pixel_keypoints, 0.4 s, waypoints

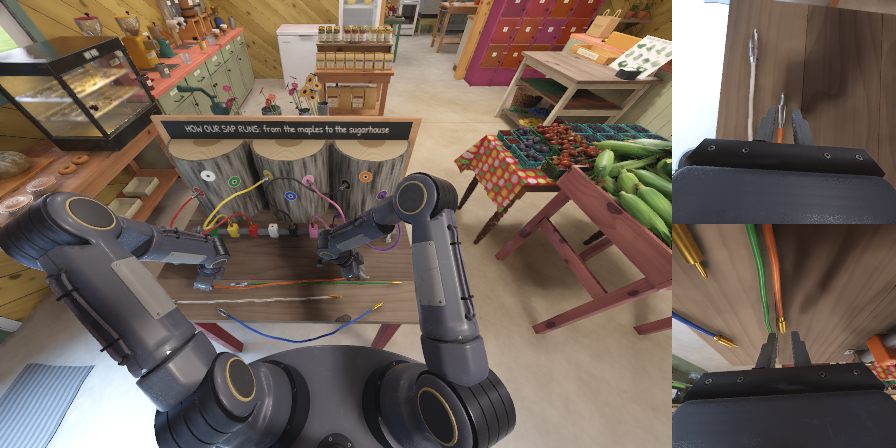R 92 176 807, 50 52 69, -8 -76 64, 20. L -455 202 779, -50 55 67, 1 -77 64, 23. Base. Head 0 50. Camera 772, 0 -64 -77

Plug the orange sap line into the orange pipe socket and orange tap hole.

R508555530524583527523568526 L379571531 B500500500
